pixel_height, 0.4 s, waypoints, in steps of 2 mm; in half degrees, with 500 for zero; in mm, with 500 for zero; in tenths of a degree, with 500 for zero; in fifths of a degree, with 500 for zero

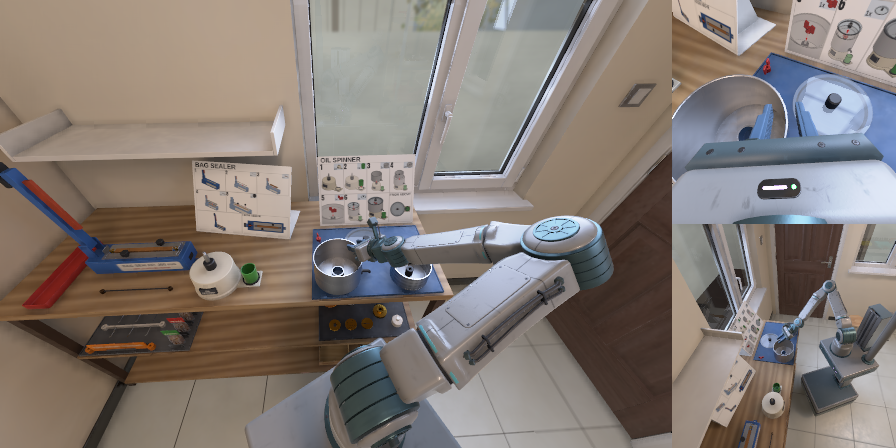R 68 657 604, -46 60 66, 82 0 57, 32. Base. Head -31 43. Camera 1587, 0 68 74, 100 0 0

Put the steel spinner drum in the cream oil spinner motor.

R353247455500500500500 B500500500
